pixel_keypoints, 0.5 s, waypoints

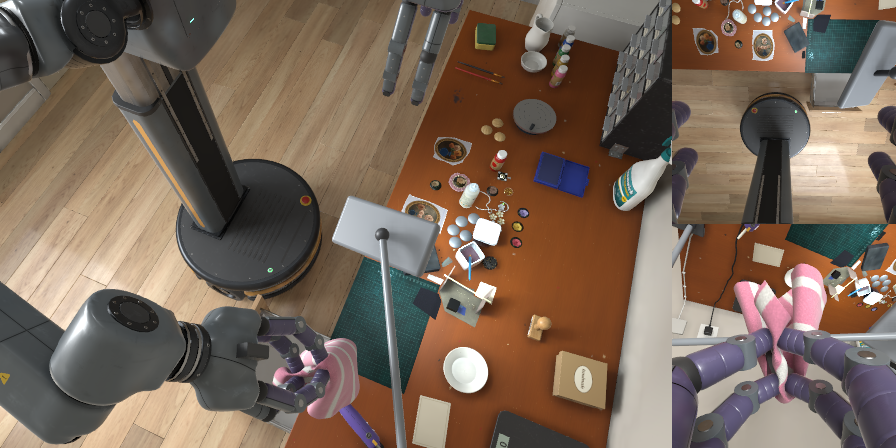R -38 192 609, 62 31 72, -3 -90 42, 0, tips 22 -15 175, 22 3 174, -22 8 175, -22 -10 175. L 132 -268 699, 1 42 91, -39 84 -39, 151, tips 22 88 176, 22 -88 176, -22 -88 176, -22 88 176. Camera 1947, -1 -42 -91

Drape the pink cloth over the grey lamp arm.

R428700278502731319501703322t500523489i500469480m500466479r500535479 L600137500566296500602182500
